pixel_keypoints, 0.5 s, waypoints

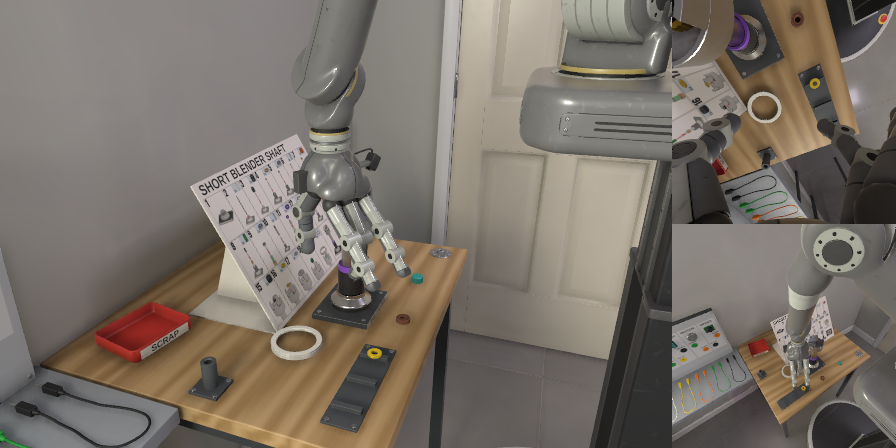R -5 50 857, 2 92 38, 64 28 -72, 98, tips 0 -68 176, 30 124 157, 0 54 178, -30 125 157. Base. Camera 1326, -1 -93 -38

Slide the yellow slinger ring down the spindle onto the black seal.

R516506504498597482537620527t500518500i500500500m500476482r500500500 B500500500
